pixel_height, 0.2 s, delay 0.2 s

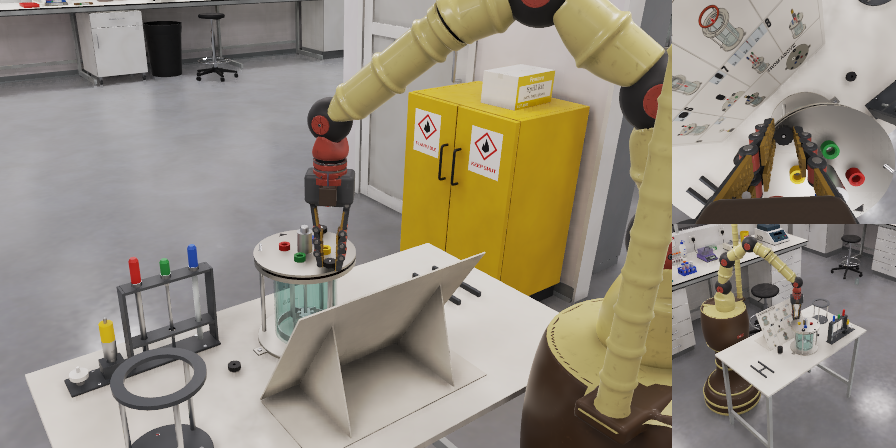R -8 573 1116, 0 100 0, -100 0 10, 24. Base. Camera 810, 0 41 91, 100 -1 0

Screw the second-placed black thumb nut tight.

R330256236500559499476 B500500500
